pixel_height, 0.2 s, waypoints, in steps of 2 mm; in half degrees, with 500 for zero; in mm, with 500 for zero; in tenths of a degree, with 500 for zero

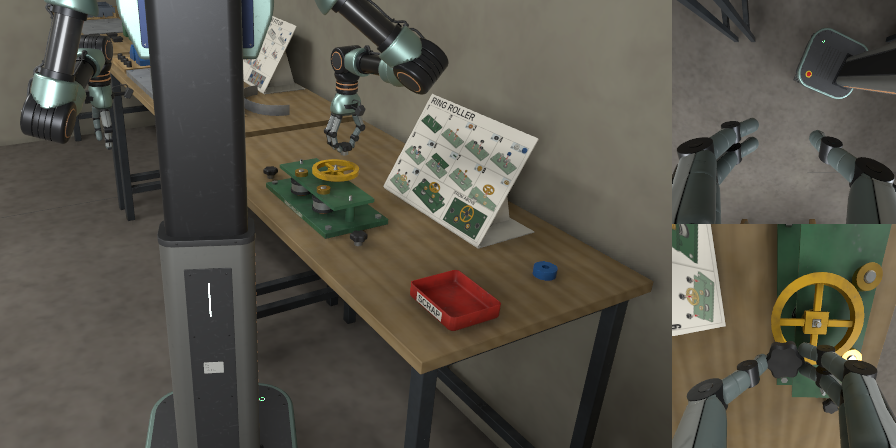R 43 672 1836, 0 100 0, -83 0 -55, 30, tips 0 -24 145, 12 23 146, -12 23 146. L -587 646 1757, 0 100 0, 44 0 -90, 55, tips 0 37 145, 12 -35 147, -12 -36 147. Base. Camera 1687, 1 45 89, 100 -3 0

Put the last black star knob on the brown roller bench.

R348143503500543500485t500523490i500481494m500482494 L105138521500500500501t500501500i500499500m500500500 B500500500
